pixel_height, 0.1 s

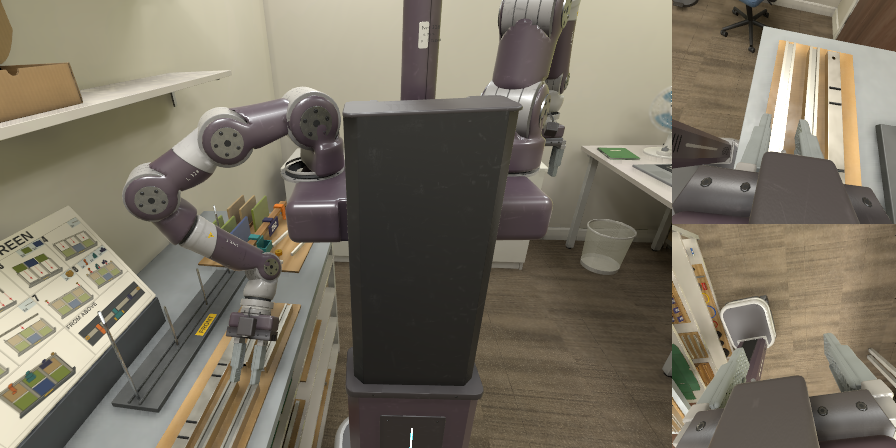R 498 350 911, 0 100 0, 100 0 -6, 94. L -215 606 506, -14 69 -71, -98 0 18, 32. Base. Camera 683, -2 47 88, 100 5 0

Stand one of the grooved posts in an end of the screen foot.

R531170333 L242393058501500500500 B500500500
